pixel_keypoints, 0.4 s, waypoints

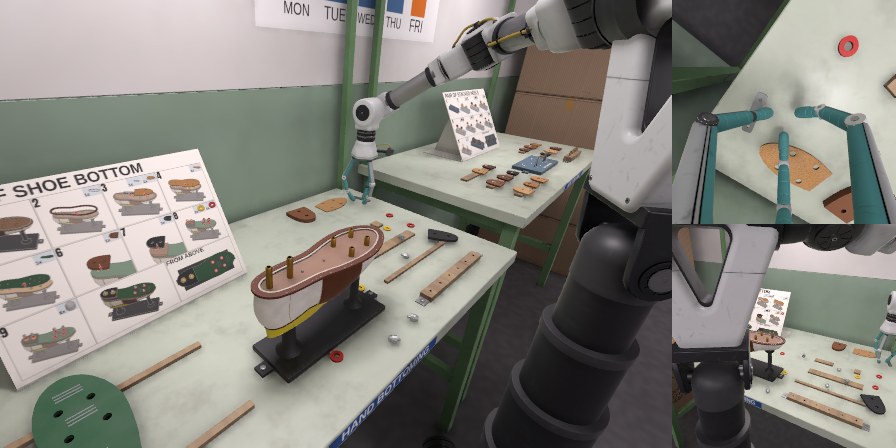R 85 -88 1202, -5 89 45, -55 36 -76, 34, tips 0 -24 199, 21 12 199, -20 11 199. Base. Camera 482, 5 -89 -45

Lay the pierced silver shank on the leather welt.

R527403526527448525521455525t500500500i501500500m500500500 B500500500
